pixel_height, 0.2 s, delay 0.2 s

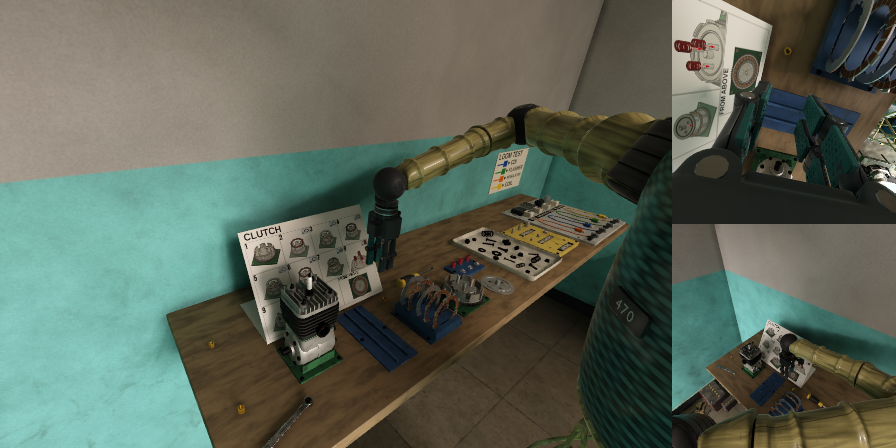R 145 470 786, -1 100 0, 60 1 -80, 38. Base. Camera 642, 2 41 91, 100 -4 0

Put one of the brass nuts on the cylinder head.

R386276092501500500500 B500500500
